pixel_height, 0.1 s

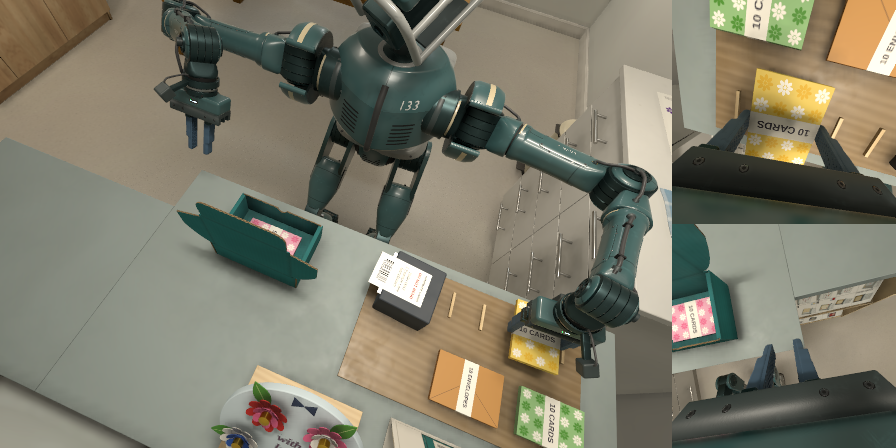R -239 616 514, -16 91 -38, -93 -1 37, 26. L 477 670 131, 11 99 -6, -92 13 36, 87. Base. Camera 741, 9 88 47, 99 -10 0

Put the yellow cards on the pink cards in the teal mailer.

L550329115500500500491 B500500500
